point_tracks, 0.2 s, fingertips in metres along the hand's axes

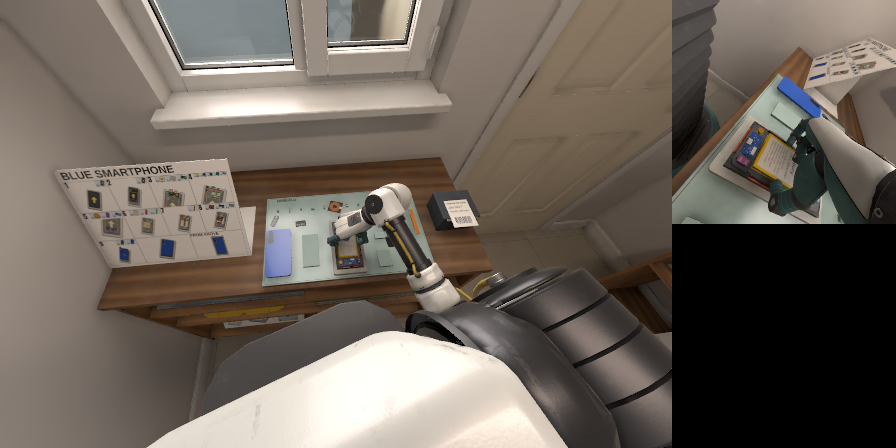R 35 64 749, -2 54 84, -99 7 -7, 36, tips 16 12 112, 15 81 113, 6 43 74, -10 40 66, -21 39 59. Base. Camera 708, 1 -53 -85
0: (349.1, 222.7, 0.648)
1: (355.5, 243.1, 0.751)
2: (337.5, 244.6, 0.747)
3 thumb: (0.016, 0.012, 0.112)
4 index: (0.015, 0.081, 0.113)
5 middle: (0.006, 0.043, 0.074)
6 ring: (-0.010, 0.040, 0.066)
7 little: (-0.021, 0.039, 0.059)
base: (0.000, 0.000, 0.000)

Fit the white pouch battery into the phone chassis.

0: (348.9, 223.1, 0.650)
1: (355.4, 243.4, 0.753)
2: (337.4, 244.8, 0.749)
3 thumb: (0.015, 0.012, 0.111)
5 middle: (0.006, 0.044, 0.075)
